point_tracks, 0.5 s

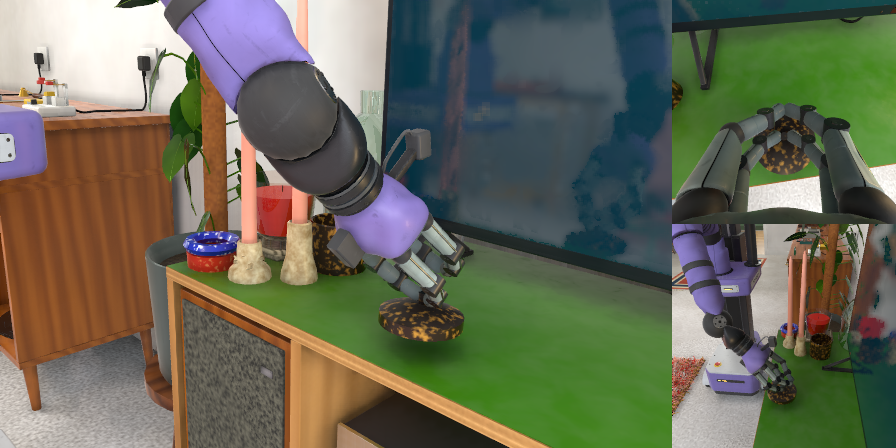R 97 56 613, 54 57 62, 63 22 -75, 0, tips 18 -5 146, 18 7 147, -18 10 147, -18 -11 147. Camera 290, 3 -96 -26
0: (371.3, 209.1, 0.538)
1: (422.1, 274.8, 0.620)
2: (436.6, 280.4, 0.605)
3: (0.018, -0.005, 0.146)
4: (0.018, 0.007, 0.147)
5: (-0.018, 0.010, 0.147)
6: (-0.018, -0.011, 0.147)

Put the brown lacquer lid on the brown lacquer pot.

0: (371.5, 199.7, 0.545)
1: (416.4, 264.1, 0.632)
2: (431.4, 269.1, 0.618)
3: (0.018, -0.003, 0.145)
4: (0.018, 0.003, 0.145)
5: (-0.018, 0.004, 0.144)
6: (-0.018, -0.003, 0.144)
